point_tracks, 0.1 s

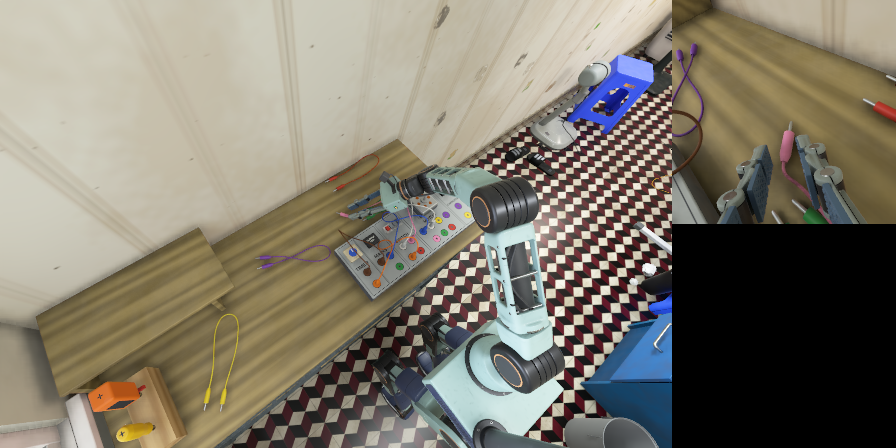R 65 -46 1062, -79 32 52, -6 -88 46, 28. Base. Camera 952, 4 -47 -88
0: (383.9, 197.3, 1.000)
1: (354.3, 215.9, 1.051)
2: (353.1, 204.0, 1.073)
base: (0.000, 0.000, 0.000)

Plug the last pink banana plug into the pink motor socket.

0: (379.8, 199.5, 1.011)
1: (350.7, 217.7, 1.062)
2: (349.7, 205.8, 1.084)
